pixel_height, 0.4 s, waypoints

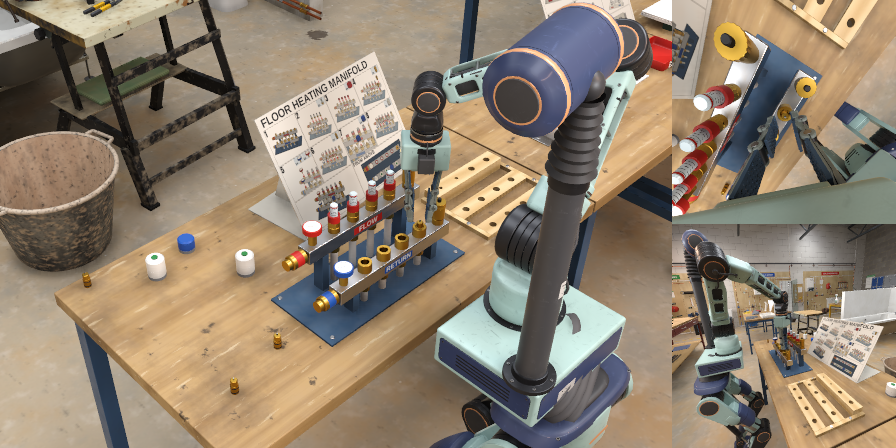R 175 1102 1437, -1 100 0, 100 1 -1, 25. Base. Camera 1253, 0 62 78, 100 0 0

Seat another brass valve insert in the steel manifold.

R396202207500500500504
